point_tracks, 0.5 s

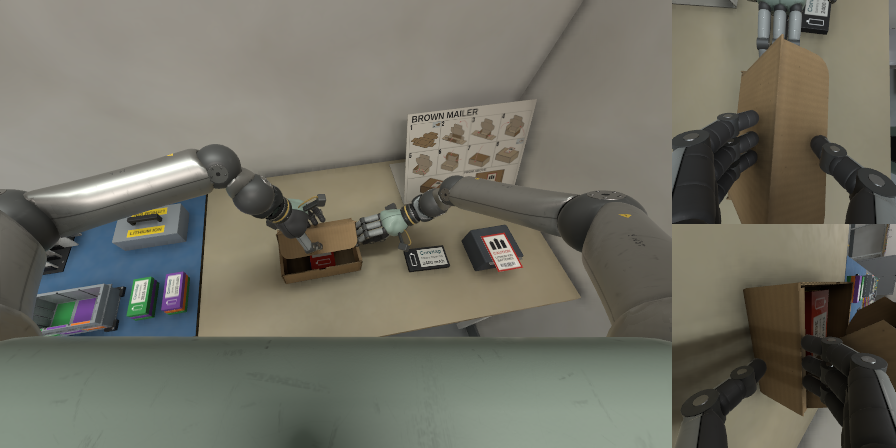R 80 44 836, -79 43 44, -58 -30 -76, 35, tips 0 -27 145, 23 26 146, 0 26 147, -23 26 147. L -53 23 710, 44 34 83, 19 87 -45, 52, tips 0 36 145, 23 -33 147, 0 -33 147, -23 -34 147. Base. Head 0 60. Camera 813, 0 -50 -87
0: (396.1, 220.3, 0.784)
1: (365.7, 239.8, 0.857)
2: (356.5, 235.1, 0.815)
3: (0.000, -0.027, 0.145)
4: (0.023, 0.026, 0.146)
5: (0.000, 0.026, 0.147)
6: (-0.023, 0.026, 0.147)
10: (287.5, 215.2, 0.610)
11: (316.8, 244.5, 0.694)
12: (312.4, 219.9, 0.726)
13: (0.000, 0.036, 0.145)
14: (0.023, -0.033, 0.147)
15: (0.000, -0.033, 0.147)
16: (-0.023, -0.034, 0.147)
base: (0.000, 0.000, 0.000)
head: (0.001, 1.046)

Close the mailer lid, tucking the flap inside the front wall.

0: (395.9, 221.7, 0.788)
1: (365.0, 240.6, 0.857)
2: (358.1, 237.2, 0.827)
3: (0.000, -0.028, 0.145)
4: (0.023, 0.018, 0.145)
5: (0.000, 0.020, 0.146)
6: (-0.023, 0.020, 0.145)
10: (292.3, 224.4, 0.614)
11: (317.5, 245.4, 0.712)
12: (314.1, 226.7, 0.730)
13: (0.000, 0.031, 0.144)
14: (0.023, -0.030, 0.146)
15: (0.000, -0.030, 0.146)
16: (-0.023, -0.031, 0.147)
